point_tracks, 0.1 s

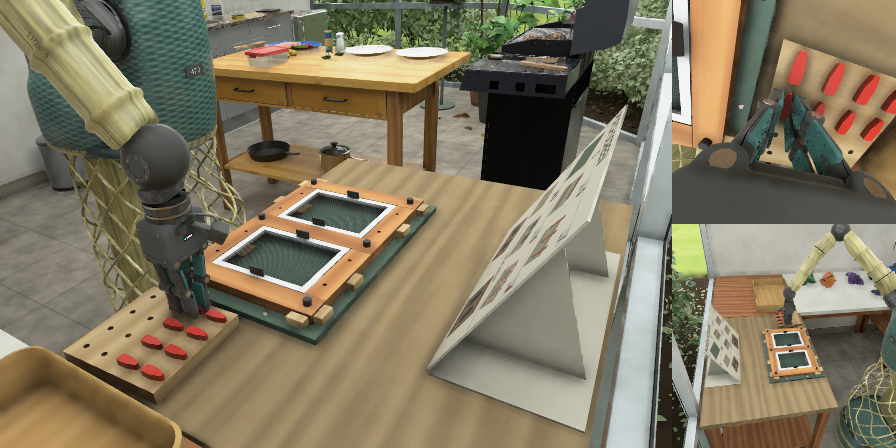R -225 115 757, 4 88 48, -48 44 -76, 13. Base. Camera 493, -5 -88 -48
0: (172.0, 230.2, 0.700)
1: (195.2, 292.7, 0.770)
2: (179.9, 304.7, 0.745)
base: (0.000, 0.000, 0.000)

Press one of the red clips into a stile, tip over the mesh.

0: (171.1, 226.6, 0.697)
1: (191.4, 292.0, 0.762)
2: (182.1, 299.2, 0.747)
